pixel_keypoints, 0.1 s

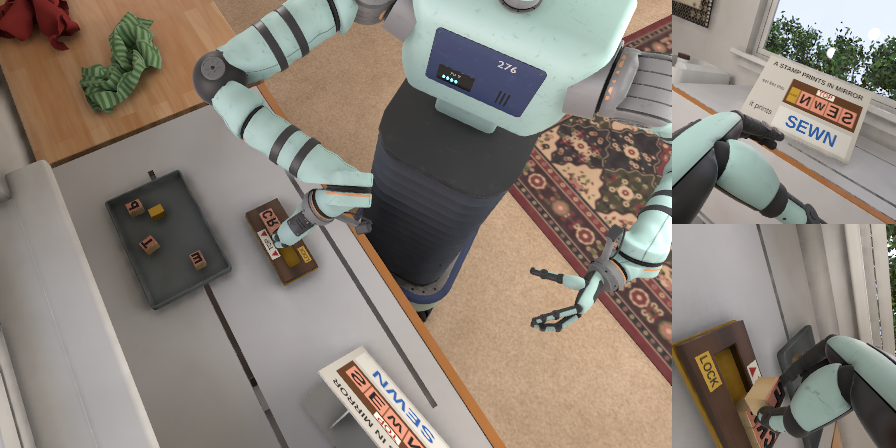R -96 19 890, -28 6 96, -77 58 -26, 14, tips 13 21 104, 13 59 105, 6 37 59. L 365 132 830, -94 1 35, 18 -85 50, 81, tips 13 10 103, 18 -89 104, 3 -89 105. Base. Camera 1673, 4 -43 -90

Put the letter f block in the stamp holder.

R461512504453510501444518505t500502500i500497500 L773611500 B500500500
